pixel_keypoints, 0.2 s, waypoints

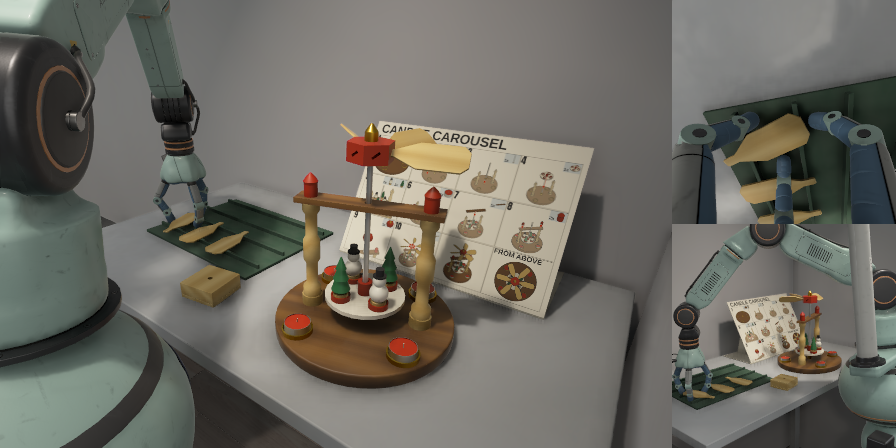R -337 -18 975, 0 91 40, 98 -7 17, 63, tips 0 -40 146, 34 20 146, -34 19 146. Base. Camera 399, 1 -92 -40

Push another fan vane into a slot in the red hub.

R347411499335488499372484499t500500500i500499500m500500500 B500500500
